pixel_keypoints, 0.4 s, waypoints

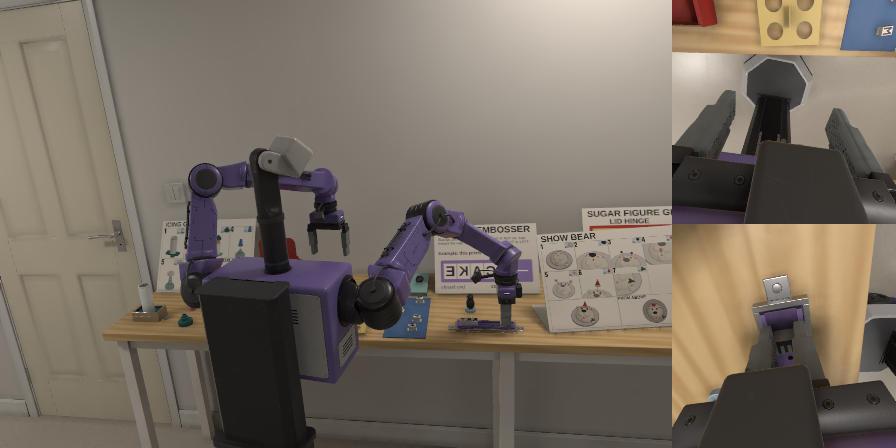R 524 293 1655, 10 95 28, -21 30 -93, 21. L -17 80 1630, 9 95 29, 92 2 -38, 94. Base. Camera 837, -9 -95 -29

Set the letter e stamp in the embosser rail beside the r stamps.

R645587509646637503646642515 L489481500511539500476536500 B500500500
